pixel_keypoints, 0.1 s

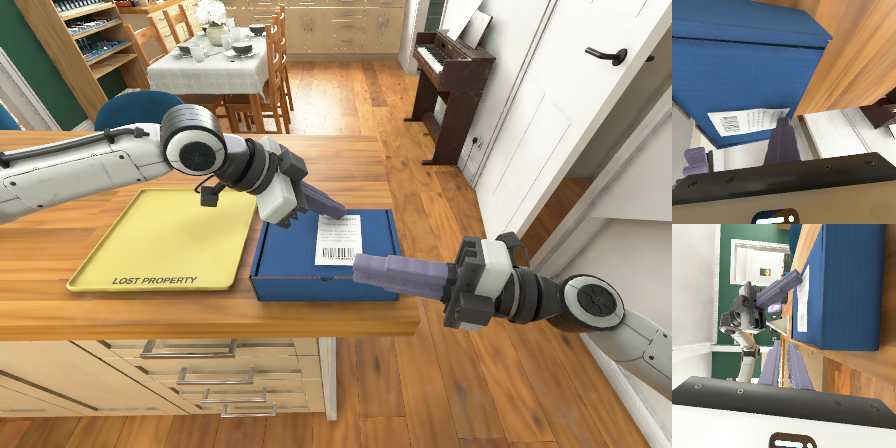R 37 62 388, -97 -13 23, 4 78 63, 13. L 2 -24 502, 62 27 74, -30 -78 54, 0. Base. Head 0 45. Camera 429, 0 -71 -71

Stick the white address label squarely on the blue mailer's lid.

R653566492562516457556572523 L450435487497467493502482487 B500500500
